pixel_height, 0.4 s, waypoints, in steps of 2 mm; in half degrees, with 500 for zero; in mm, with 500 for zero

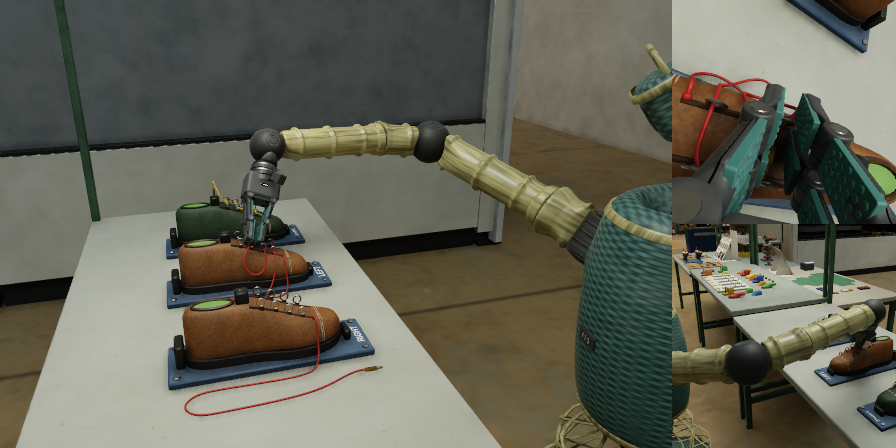R -194 474 1206, -10 74 -66, -90 -35 -26, 12. Camera 1426, 0 35 94, 100 1 0

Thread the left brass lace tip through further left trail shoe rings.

R254236475500500500500
